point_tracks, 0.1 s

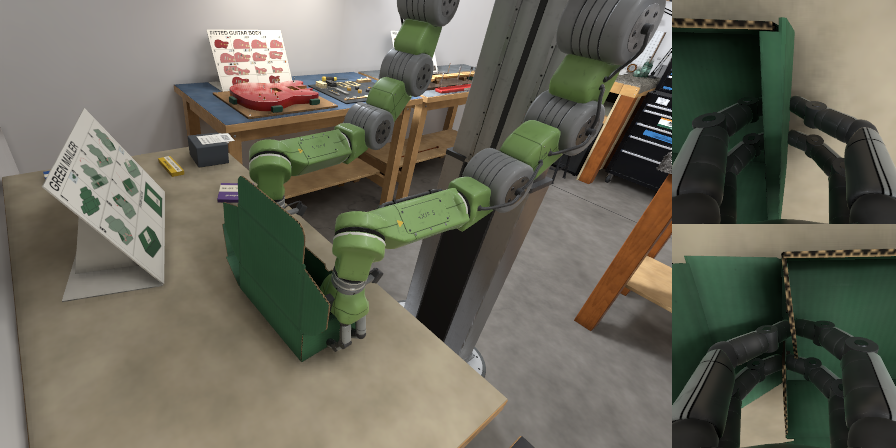R -151 89 872, -9 83 56, 64 48 -60, 0, tips 18 2 142, 18 15 144, -18 7 141, -18 -7 141. L -3 216 737, -16 77 62, 63 56 -54, 5, tips 19 10 143, 18 -10 142, -18 -11 142, -18 10 142. Base. Camera 611, 9 -83 -56
0: (269.6, 218.5, 0.806)
1: (267.6, 259.2, 0.878)
2: (272.2, 263.8, 0.866)
3: (0.018, 0.002, 0.142)
4: (0.018, 0.015, 0.144)
5: (-0.018, 0.007, 0.141)
6: (-0.018, -0.007, 0.141)
10: (344.0, 292.7, 0.663)
11: (337.3, 337.4, 0.730)
12: (329.5, 328.3, 0.743)
13: (0.019, 0.010, 0.143)
14: (0.018, -0.010, 0.142)
15: (-0.018, -0.011, 0.142)
16: (-0.018, 0.010, 0.142)
base: (0.000, 0.000, 0.000)

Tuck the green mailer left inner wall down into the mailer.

0: (269.5, 218.8, 0.806)
1: (267.6, 259.4, 0.879)
2: (272.2, 264.0, 0.867)
3: (0.018, 0.021, 0.128)
4: (0.018, -0.007, 0.135)
5: (-0.018, -0.009, 0.133)
6: (-0.018, 0.009, 0.133)
10: (342.0, 291.0, 0.666)
11: (336.3, 336.2, 0.732)
12: (329.9, 329.1, 0.743)
13: (0.019, -0.002, 0.138)
14: (0.018, 0.008, 0.134)
15: (-0.018, 0.008, 0.134)
16: (-0.018, -0.011, 0.133)
